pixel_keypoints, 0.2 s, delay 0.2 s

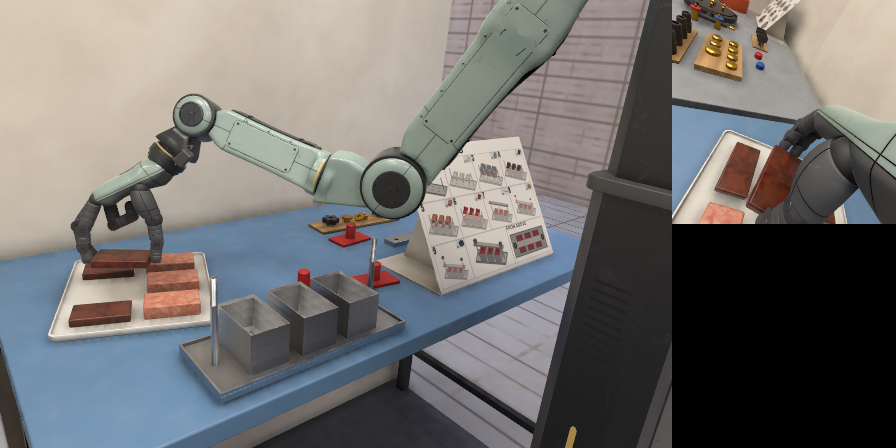R -362 48 848, -7 98 21, -99 -4 -15, 86, tips 20 2 149, 31 108 150, 8 108 150, -13 51 68. Base. Camera 448, 6 -94 -33

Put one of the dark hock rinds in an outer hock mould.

R320440450345555436292543468t500514501i500493500m500493500r500501500 B500500500
